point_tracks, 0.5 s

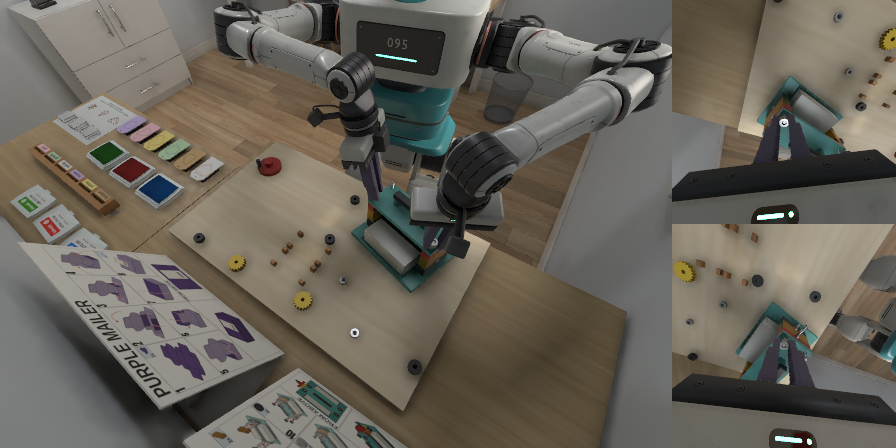R 88 -74 690, 25 63 74, 37 -77 52, 16. L 193 34 604, 8 41 91, -99 -7 12, 16. Base. Camera 681, -5 -59 -81
0: (365.0, 146.4, 0.601)
1: (371.8, 195.5, 0.680)
2: (376.7, 184.2, 0.699)
10: (449.0, 214.0, 0.495)
11: (424.0, 239.7, 0.607)
12: (442.7, 241.2, 0.602)
base: (0.000, 0.000, 0.000)

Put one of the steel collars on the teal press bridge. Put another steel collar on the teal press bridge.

0: (364.7, 152.2, 0.613)
1: (372.6, 197.4, 0.696)
2: (375.3, 191.1, 0.707)
10: (446.9, 219.4, 0.507)
11: (426.6, 244.0, 0.617)
12: (437.0, 244.8, 0.615)
